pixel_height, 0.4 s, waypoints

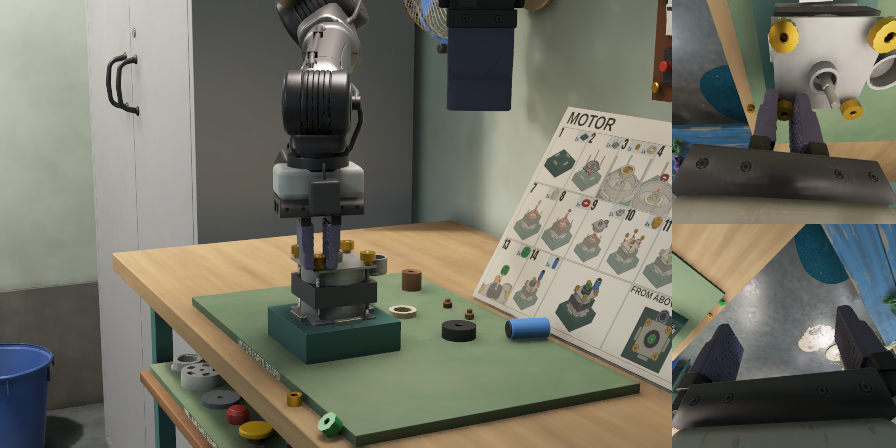R 93 57 708, 0 100 0, -10 0 -99, 94. L -20 289 1175, 0 100 -1, 98 0 20, 16. Base. Camera 418, 0 21 98, 100 0 0

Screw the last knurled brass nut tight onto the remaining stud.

R475084361 L316254129500498500515 B500500500
